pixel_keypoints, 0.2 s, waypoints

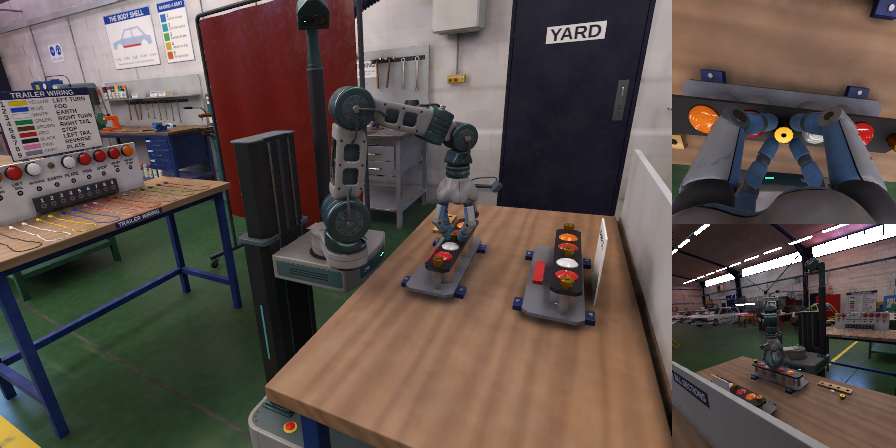R 328 23 1068, 7 93 35, -93 19 -32, 30, tips 0 -25 157, 24 0 156, 0 24 156, -24 0 157. Base. Camera 524, -7 -93 -35

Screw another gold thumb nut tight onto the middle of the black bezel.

R619448500626508502609515498t500496500i505500501m500505501r494500501 B500500500
